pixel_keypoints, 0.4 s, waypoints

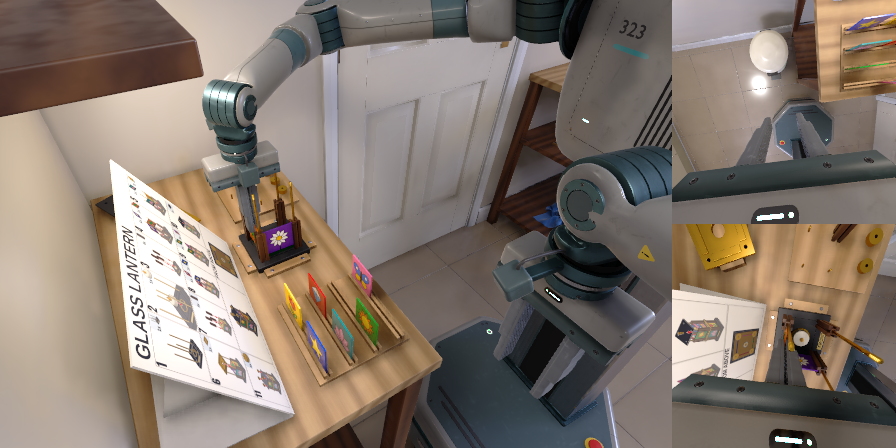R -170 0 823, 1 75 66, 86 -34 38, 2. L 226 173 485, 1 75 66, -50 -57 65, 46. Base. Camera 630, -1 -75 -66

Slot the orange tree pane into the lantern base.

R407428502408505497427495507 L720619500 B500500500
